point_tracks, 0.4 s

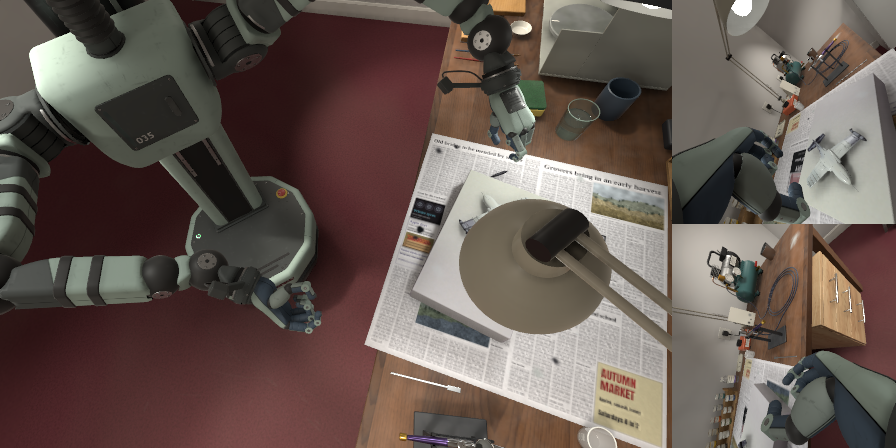R -27 135 610, 97 -21 -15, 24 92 32, 14, tips 14 21 91, 14 58 92, 5 37 62, -8 33 56. L 320 -137 687, 24 60 76, -30 -70 65, 24, tips 13 -14 91, 13 -64 91, 5 -36 62, -8 -34 55. Camera 1522, -9 -43 -90
0: (252.6, 314.9, 0.628)
1: (316.3, 294.4, 0.604)
2: (321.6, 311.5, 0.615)
3: (0.014, 0.021, 0.091)
4: (0.014, 0.058, 0.092)
5: (0.005, 0.037, 0.062)
6: (-0.008, 0.033, 0.056)
10: (512.0, 96.1, 0.595)
11: (496.5, 144.5, 0.701)
12: (510.3, 157.8, 0.673)
13: (0.013, -0.014, 0.091)
14: (0.013, -0.064, 0.091)
15: (0.005, -0.036, 0.062)
16: (-0.008, -0.034, 0.055)

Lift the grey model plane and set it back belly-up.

0: (252.9, 315.1, 0.628)
1: (316.7, 294.5, 0.605)
2: (321.9, 311.7, 0.616)
3: (0.014, 0.020, 0.090)
6: (-0.008, 0.033, 0.055)
10: (512.1, 95.0, 0.594)
11: (496.4, 143.6, 0.700)
12: (510.2, 156.9, 0.672)
14: (0.014, -0.064, 0.091)
